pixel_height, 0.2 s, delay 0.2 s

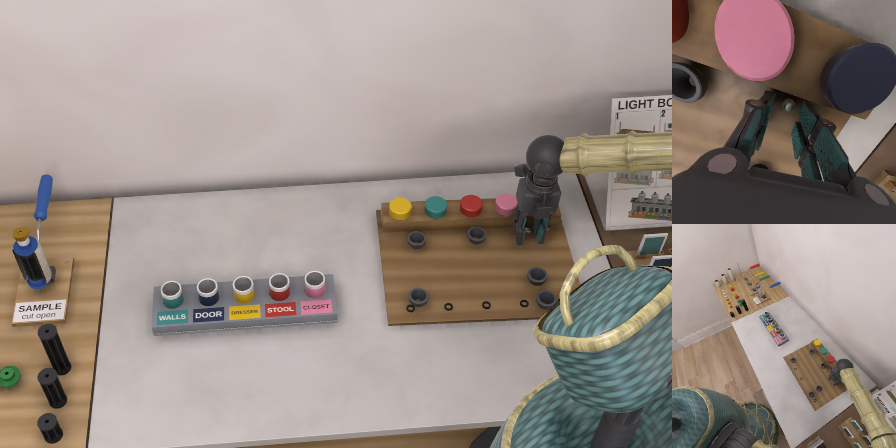R 423 1518 1321, -1 100 0, 100 1 9, 34. Base. Camera 1551, 0 75 66, 100 0 0

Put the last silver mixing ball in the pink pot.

R528231031500500500500 B500500500
